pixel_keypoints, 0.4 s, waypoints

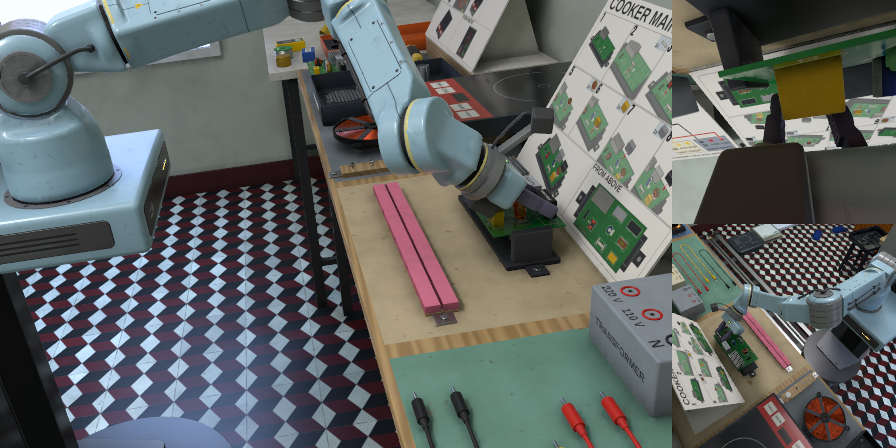R 259 -21 873, 85 41 32, -12 -45 89, 37. Camera 469, -10 -89 -45

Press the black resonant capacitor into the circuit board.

R631416500710485519703475482
